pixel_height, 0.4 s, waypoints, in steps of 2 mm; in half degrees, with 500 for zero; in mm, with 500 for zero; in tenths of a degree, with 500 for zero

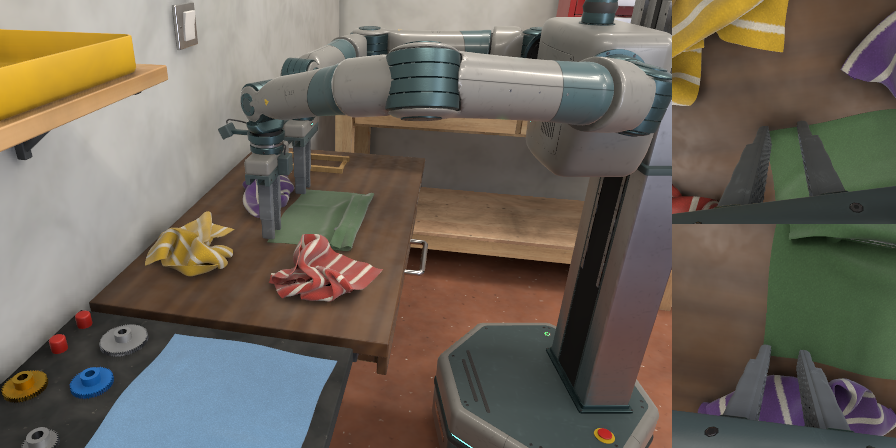R -76 501 1210, 0 100 0, -21 0 -98, 30. L -127 503 989, 0 100 0, 21 0 98, 30. Base. Camera 1333, 0 45 89, 100 -1 0

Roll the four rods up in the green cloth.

R302188411500501500500 L270231411500501500500
